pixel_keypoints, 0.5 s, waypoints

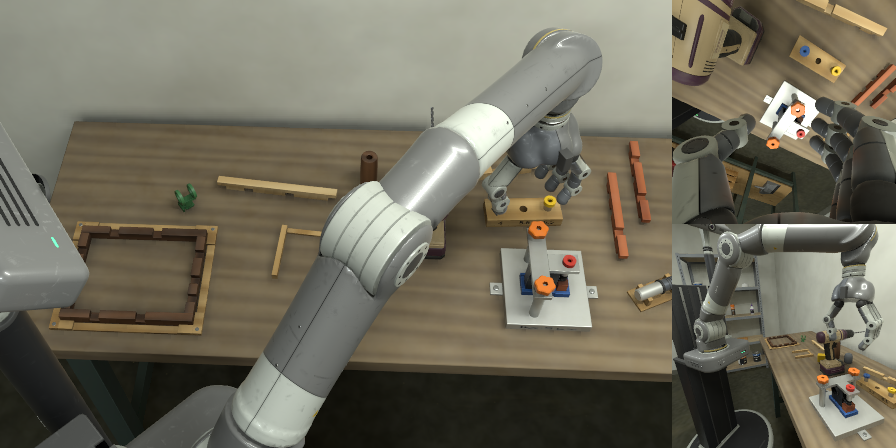R 308 -52 1337, 2 59 81, 90 -37 24, 76, tips 0 -51 176, 30 49 178, 0 48 178, -30 50 179. Base. Camera 1282, -1 -57 -82

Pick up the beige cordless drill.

R678354498659465486673397510t500500500i500500500m500500500r500499500 B500500500
